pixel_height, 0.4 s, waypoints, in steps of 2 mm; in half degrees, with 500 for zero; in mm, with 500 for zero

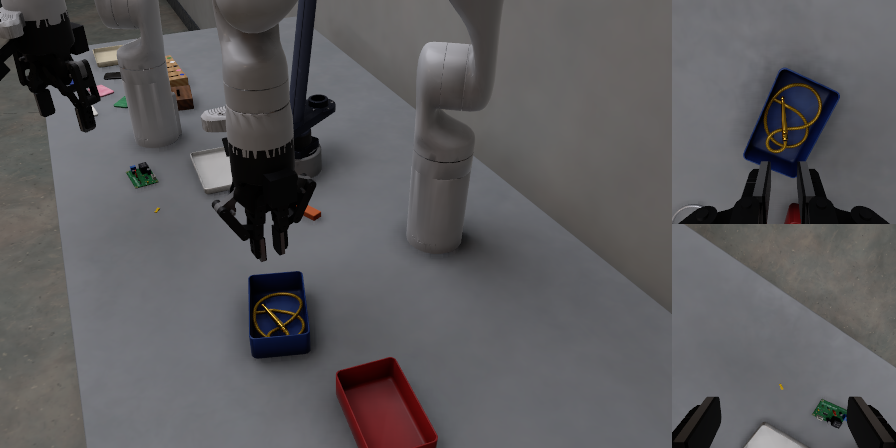R -394 394 820, 0 100 0, -84 0 55, 85. L -88 475 626, 0 100 -1, 85 1 52, 20. Camera 1430, 0 59 81, 100 1 0

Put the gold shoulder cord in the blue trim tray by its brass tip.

R065114518 L267231483501500499500
